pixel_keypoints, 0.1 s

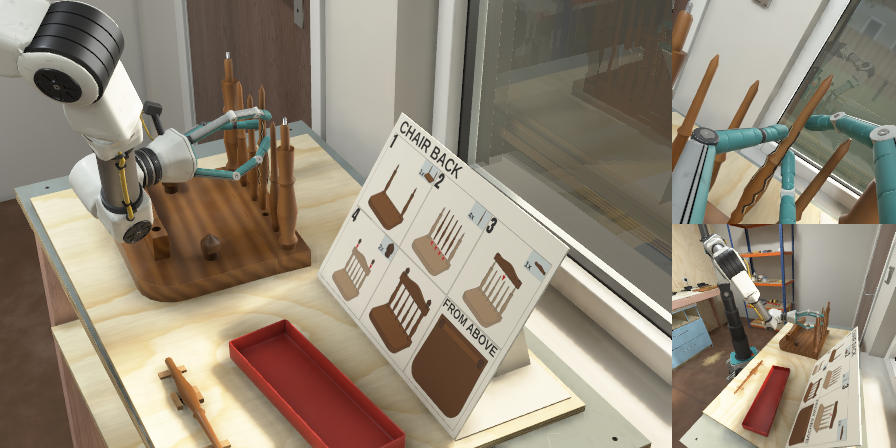R -128 -161 1737, 76 -35 55, 65 41 -64, 25, tips 0 -2 197, 21 18 200, -22 18 200. Base. Camera 1018, 0 -84 -54

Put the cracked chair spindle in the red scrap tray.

R357369483410329484426346487t500509497i500494500m501494499 B500500500
